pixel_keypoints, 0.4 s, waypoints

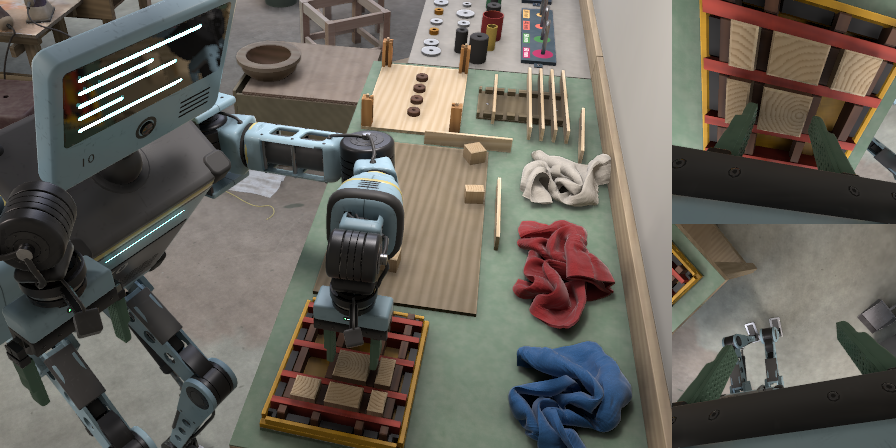R -304 165 853, 1 78 62, -60 50 -62, 110. L 26 208 1116, 0 79 62, -97 -15 20, 57. Base. Camera 930, -1 -78 -62

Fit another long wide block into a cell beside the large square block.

R223595500 L526543537504620534547631535 B500500500
